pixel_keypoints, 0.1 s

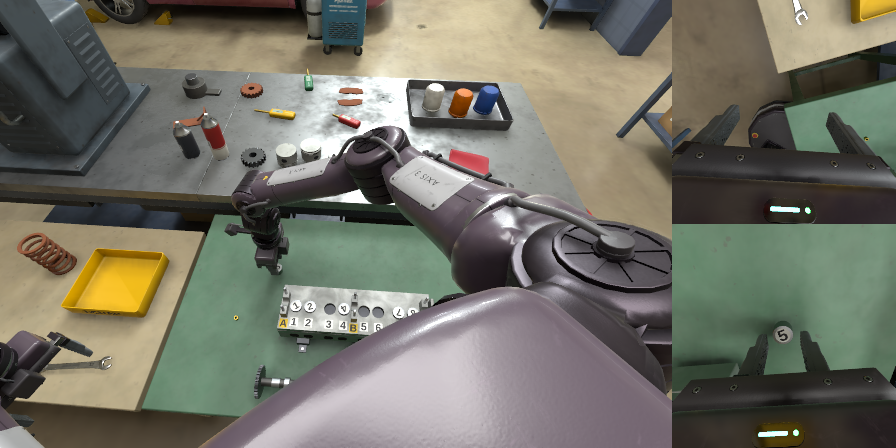R -164 108 843, 0 59 81, 7 -81 58, 40. L -497 283 545, 0 58 81, 41 -74 53, 110. Base. Head -36 54. Camera 791, 0 -59 -81

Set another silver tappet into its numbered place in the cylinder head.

R433528515438576514443547513 L160716500 B500500500
